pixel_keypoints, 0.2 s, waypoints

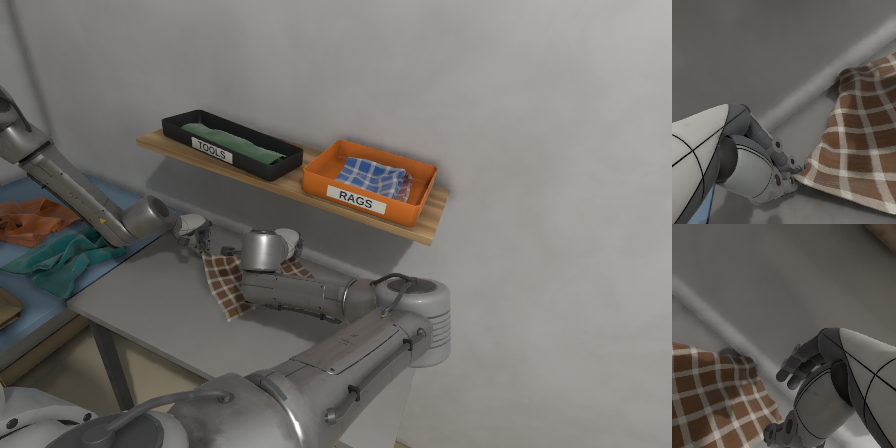R -134 97 960, -1 64 77, 27 -74 62, 50, tips 13 18 134, 25 84 135, 6 84 136, -11 84 131. L -371 75 1051, -6 74 67, -44 59 -68, 0, tips 17 -43 135, 27 -52 135, 7 -54 137, -12 -51 132. Base. Camera 752, 13 -81 -57

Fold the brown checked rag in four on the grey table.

R438515483436579478450544485t500500500i500500499m500500500r500499500 L359489503364541503369534502t503475490i494512494m498510495
